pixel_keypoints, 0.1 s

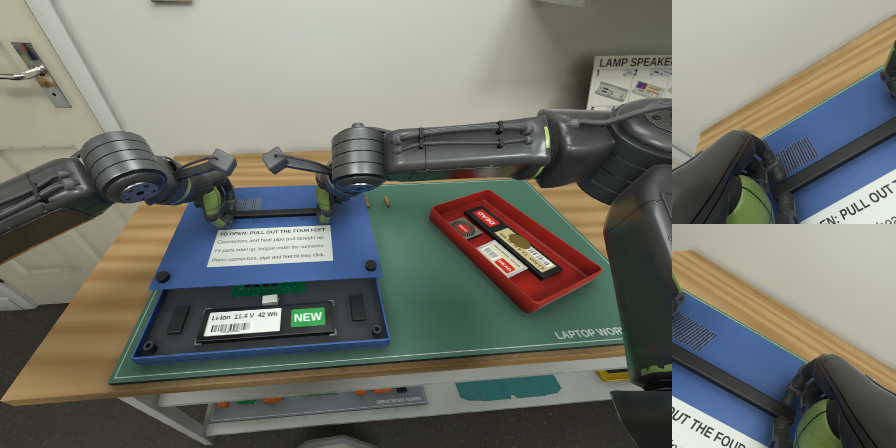R -29 -20 538, -18 69 71, -7 -72 69, 5, tips 18 32 107, 18 58 108, 6 45 63, -10 43 56, -22 41 51. L -202 -13 526, 16 67 73, 7 73 -68, 4, tips 18 -32 107, 18 -59 108, 6 -45 63, -10 -42 56, -22 -41 51. Base. Head -7 43. Camera 1204, 0 -73 -68

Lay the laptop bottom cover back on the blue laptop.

R496429429485513442484502436t501511493i503487492m500500500r500500500l500500500 L352436423387519438390508432t501489494i502512493m500500500r500500500l501501501 B500500500
